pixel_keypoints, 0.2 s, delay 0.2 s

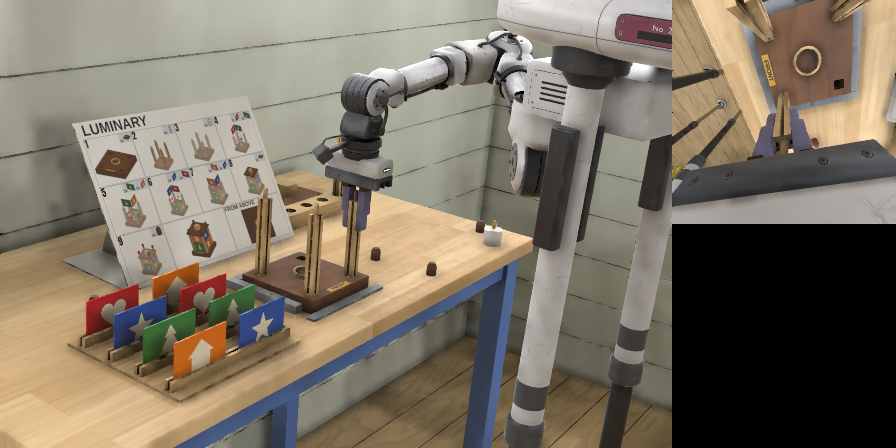R 32 -4 1646, -7 94 33, -79 -26 56, 18. Base. Camera 1509, 7 -94 -33

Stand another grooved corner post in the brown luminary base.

R523397500530501497505490503 B500500500
